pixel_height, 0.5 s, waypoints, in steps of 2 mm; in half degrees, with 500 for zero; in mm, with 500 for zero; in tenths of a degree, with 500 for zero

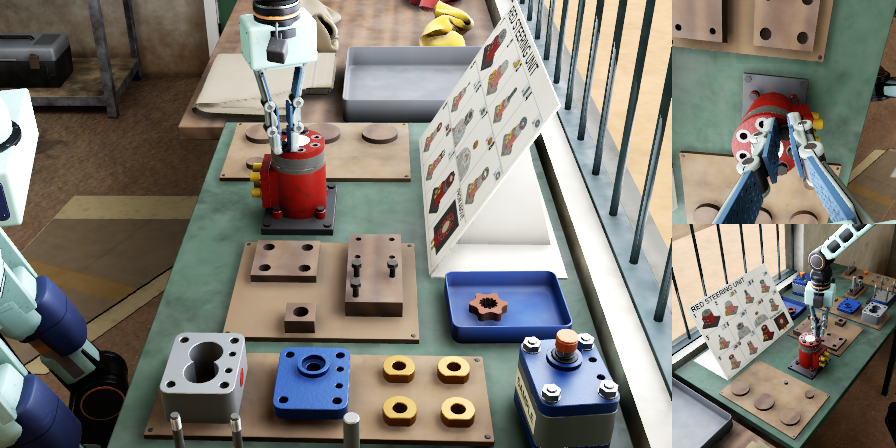R -89 559 1126, 0 100 1, -95 0 -31, 12. Base. Camera 1527, -1 53 85, 100 2 0

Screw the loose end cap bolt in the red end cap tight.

R279136484499612501495 B500500500
